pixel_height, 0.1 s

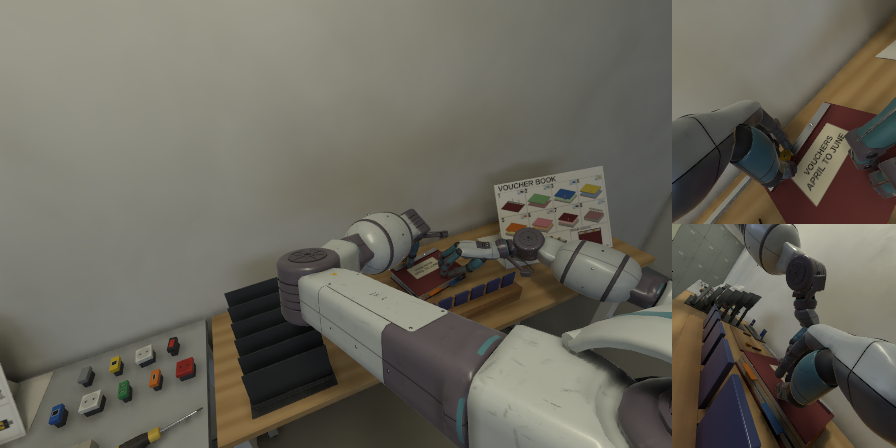R 300 756 800, -57 81 14, -79 -58 18, 6, tips 22 45 153, 33 71 155, 9 72 154. L 177 757 875, -1 100 0, 4 0 -100, 16, tips 26 -38 153, 33 -79 155, 8 -71 153. Base. Camera 822, -6 55 83, 99 10 0

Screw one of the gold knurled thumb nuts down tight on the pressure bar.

R447272059500500500512t501488503i501500501m500500500 L407259064500501500507t498504500i500495500m501492500 B500500500
